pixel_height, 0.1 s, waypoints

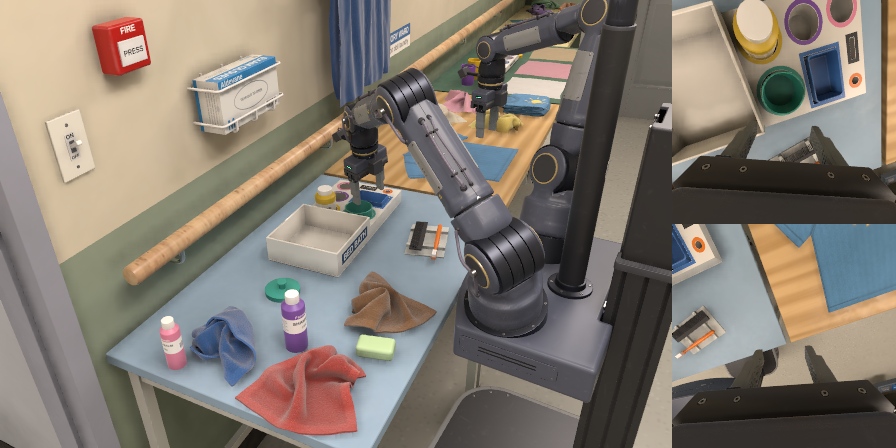R 387 608 1530, 0 100 0, 67 0 74, 58. L 54 706 1373, 7 99 14, 74 -14 66, 75. Base. Camera 830, -2 50 86, 100 4 0

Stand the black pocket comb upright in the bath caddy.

R485128222500499501500 L372191131505473494497 B499500500
